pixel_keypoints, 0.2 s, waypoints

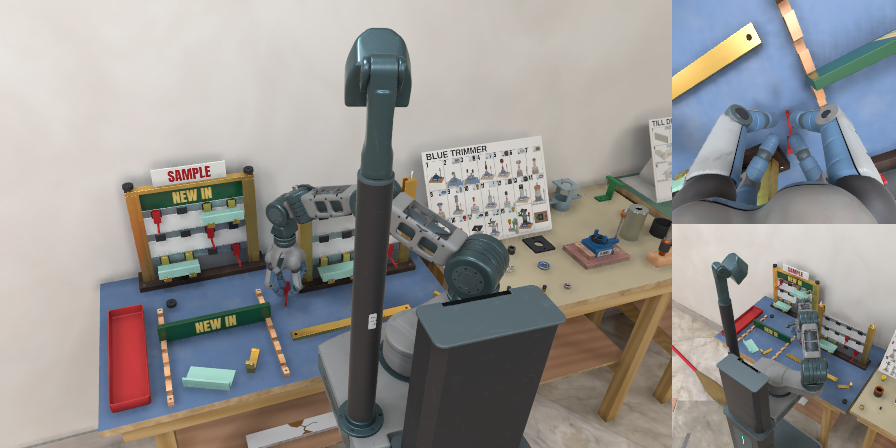R -139 181 1580, -1 84 55, -60 -45 66, 26, tips 0 -22 157, 23 0 157, 0 22 157, -23 0 157. Base. Camera 1096, 2 -83 -55

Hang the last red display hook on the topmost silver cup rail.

R448547503454604504445591503t500500500i500500499m500500500r500500500 B500500500
